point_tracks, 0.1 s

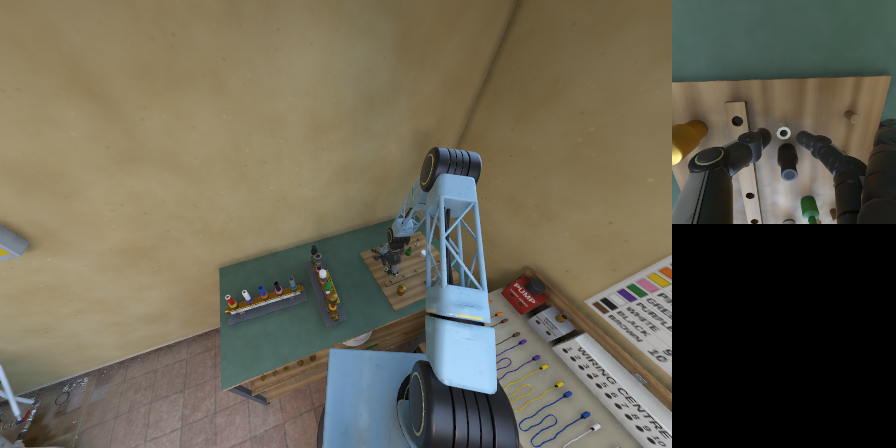R 276 231 1211, -1 65 76, -32 -72 61, 32, tips 0 -29 176, 30 122 160, 0 27 178, -30 125 157. Base. Head 3 47. Camera 1103, 0 -68 -73
0: (390.4, 253.6, 1.120)
1: (388.2, 269.9, 1.195)
2: (383.8, 261.8, 1.227)
3: (0.000, -0.029, 0.176)
4: (0.030, 0.122, 0.160)
5: (0.000, 0.027, 0.178)
6: (-0.030, 0.125, 0.157)
base: (0.000, 0.000, 0.000)
head: (0.054, 0.820)

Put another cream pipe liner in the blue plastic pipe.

0: (389.7, 255.8, 1.136)
1: (387.2, 271.0, 1.214)
2: (383.5, 264.3, 1.240)
3: (0.000, -0.024, 0.176)
4: (0.030, 0.124, 0.157)
5: (0.000, 0.022, 0.178)
